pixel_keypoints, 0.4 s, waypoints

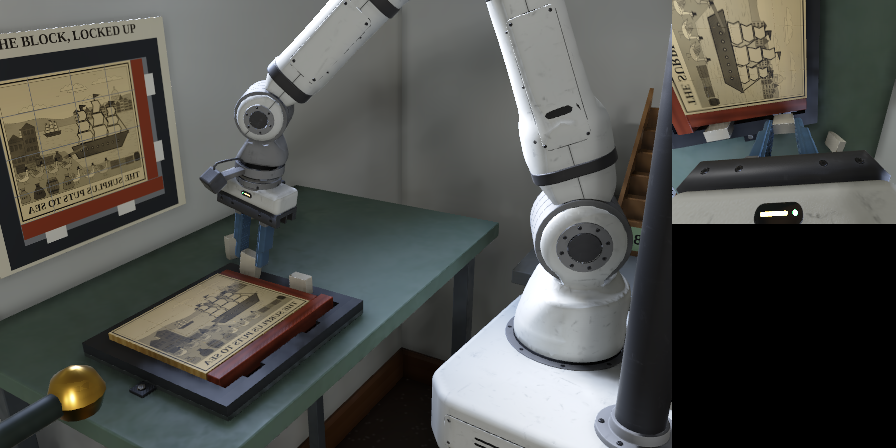R -126 44 985, -14 87 47, -82 -37 44, 29. Base. Camera 461, -4 -93 -37

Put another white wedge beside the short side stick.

R414437510425553505404541503 B500500500
